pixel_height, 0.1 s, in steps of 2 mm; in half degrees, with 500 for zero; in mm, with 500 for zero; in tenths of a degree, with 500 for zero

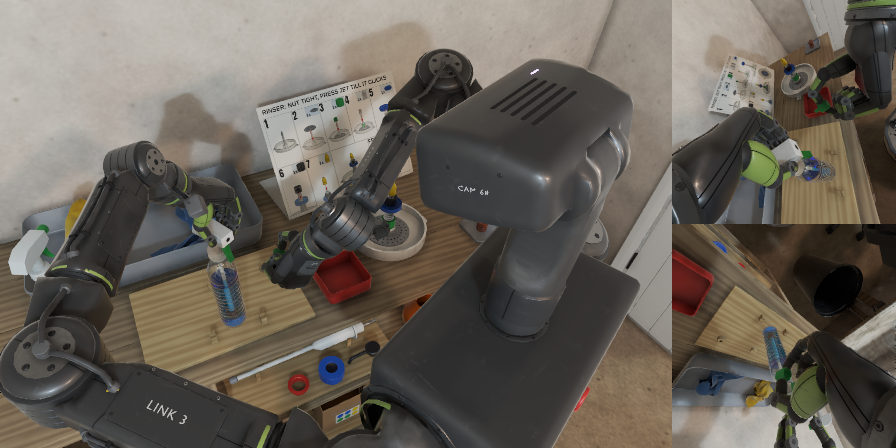R -102 647 611, -62 34 71, -14 84 -52, 6, tips 18 31 107, 18 60 108, 6 46 63, -10 43 56, -22 42 51. L -197 606 618, -1 100 0, -64 -1 -77, 22, tips 16 -27 124, 22 -64 125, 4 -63 125, -12 -62 122, -27 -61 109. Base. Camera 1694, 1 68 73, 100 -1 0

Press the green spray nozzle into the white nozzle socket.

R265252534520484500494t500508496i502489495m500499501r500500500l500500500 L220233544500500500485t498467487i498520493m501510496r500504499l501502499 B500500500
